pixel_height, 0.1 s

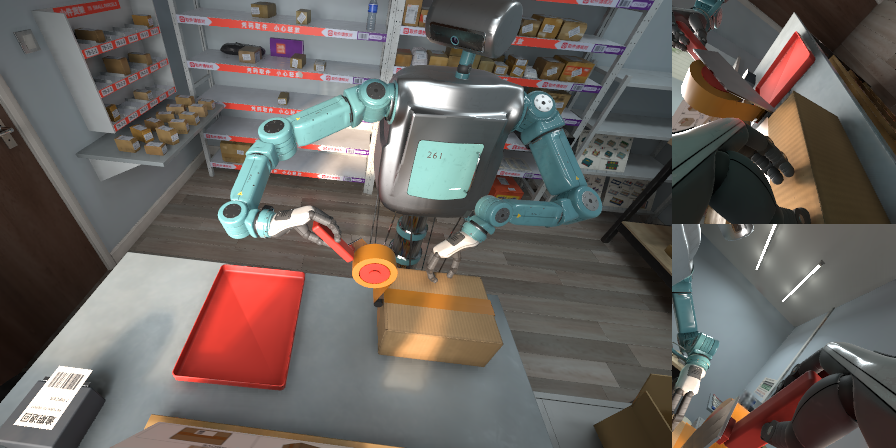R 22 489 511, 82 55 -14, 54 -83 -12, 17, tips 14 29 124, 21 60 125, 5 63 125. L 339 657 558, 3 96 -27, 97 4 25, 35, tips 14 -20 123, 21 -69 124, 4 -72 124. Base. Camera 797, 4 66 75, 100 -6 0

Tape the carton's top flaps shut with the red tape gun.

R334239305502503493485t506529489i499483493m500492497 L439277131500500501485t502496500i500498500m500500500 B500500500
